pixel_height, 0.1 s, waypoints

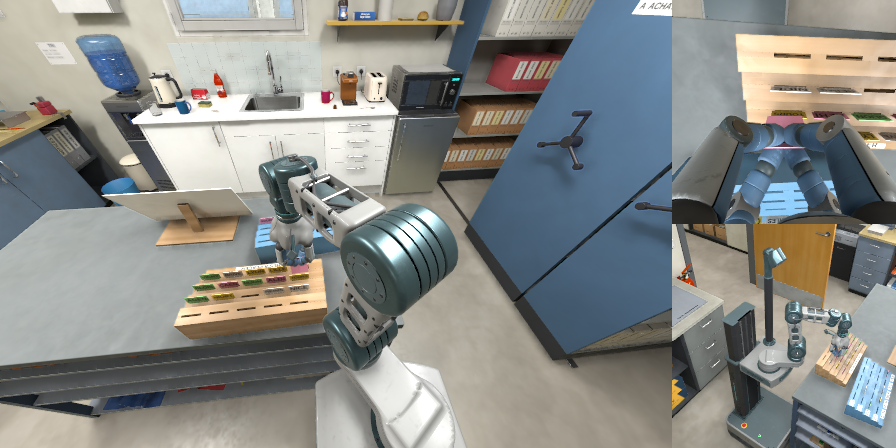R -105 506 382, 0 100 0, -81 0 58, 3, tips 0 -11 157, 12 0 156, 0 11 157, -11 0 157. Base. Camera 704, 0 70 71, 100 0 0

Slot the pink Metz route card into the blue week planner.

R301235197501504500497t500509496i487500493m500486492r515500492 B500500500
